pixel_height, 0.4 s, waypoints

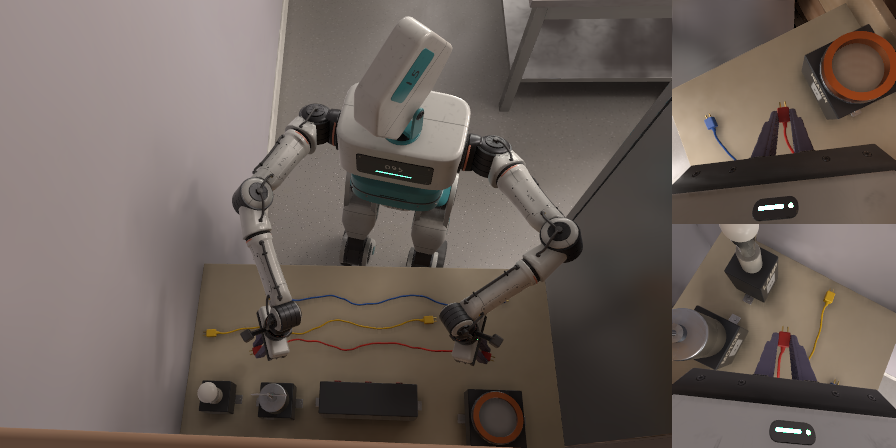R -297 1510 301, -40 91 -12, -28 0 96, 21. L 307 1510 280, 40 91 -15, -35 0 -94, 21. Base. Camera 1594, -5 91 40, 100 6 0

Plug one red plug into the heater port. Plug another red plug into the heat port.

R285355077500469500479 L488360077499531500479 B500500500
